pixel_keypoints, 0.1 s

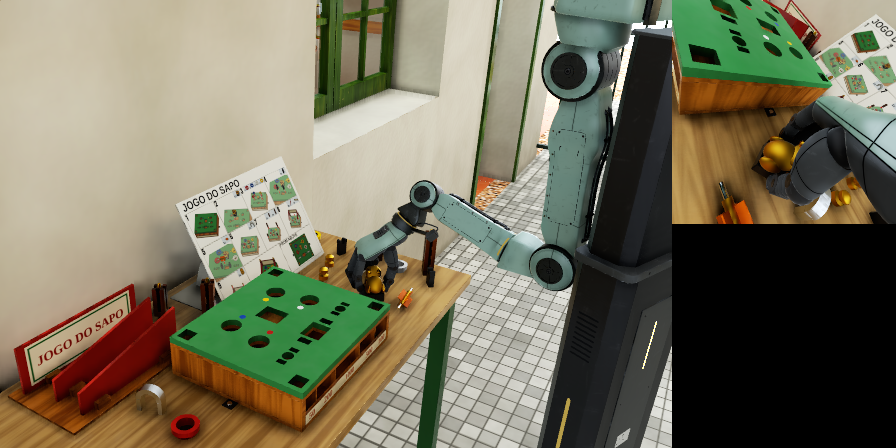R 92 155 1603, -4 91 42, -99 3 -16, 38, tips 20 27 149, 31 84 150, 8 84 150, -13 51 67. Base. Camera 857, 4 -91 -42

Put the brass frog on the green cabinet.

R537505482543570481525570486t503531491i498485496m500486495r500500500
